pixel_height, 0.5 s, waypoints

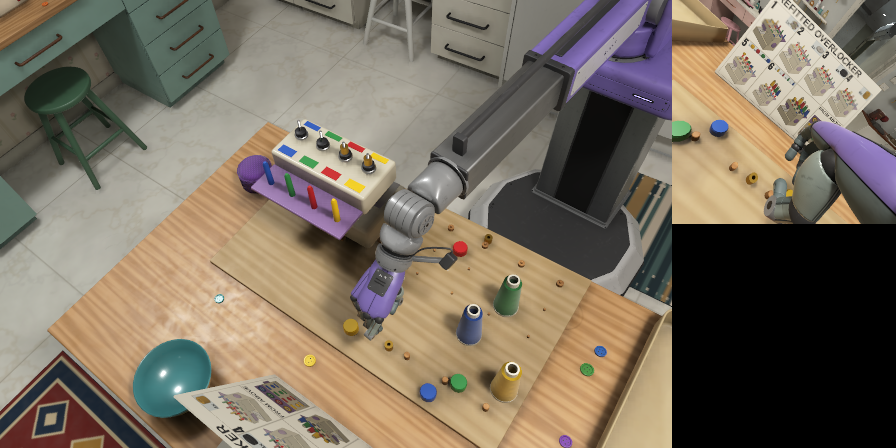R -15 929 429, 0 100 1, -59 1 -80, 12, tips 17 26 104, 18 69 105, 6 36 87, -9 31 78, -19 32 70. Base. Camera 1037, -9 81 58, 99 11 0

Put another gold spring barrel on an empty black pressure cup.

R387346010499495500501t500500500i500500500m500500500r500500500l501500500 B500500500
